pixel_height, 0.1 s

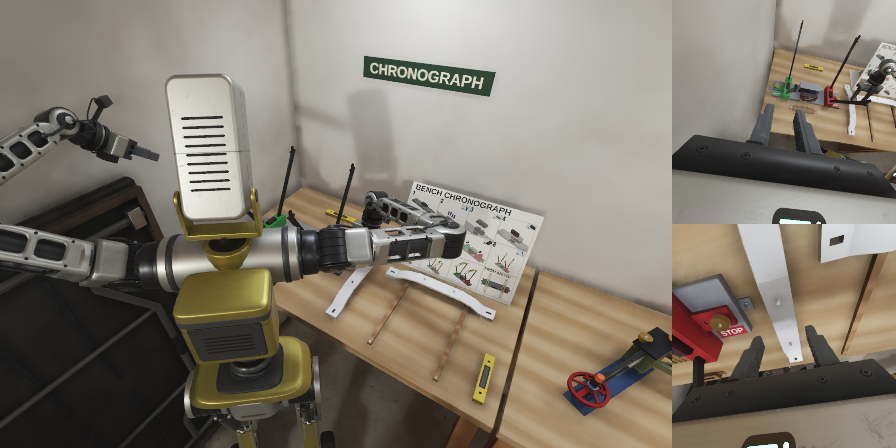R 83 795 837, -19 94 -29, 84 0 -54, 58. L -496 394 818, 42 64 64, 83 2 -56, 28. Base. Camera 886, -1 61 79, 100 1 0

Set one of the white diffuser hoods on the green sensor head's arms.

R361260083500500500500 L148154492 B500500500
